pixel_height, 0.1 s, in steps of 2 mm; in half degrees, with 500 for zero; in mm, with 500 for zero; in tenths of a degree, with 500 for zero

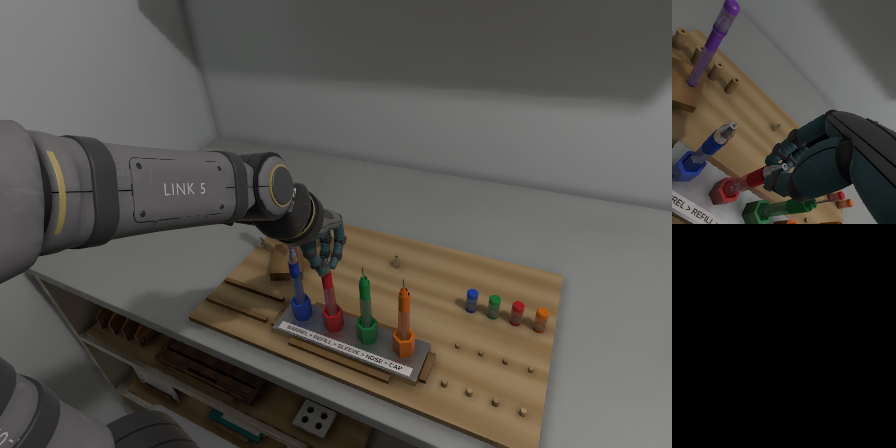R -51 397 448, 0 100 0, 56 1 83, 5, tips 11 30 105, 21 47 106, 6 48 105. Base. Camera 1354, -5 59 81, 100 9 0

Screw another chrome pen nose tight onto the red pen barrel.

R323263479500554500495t504513496i498491497m500495498 B500500500
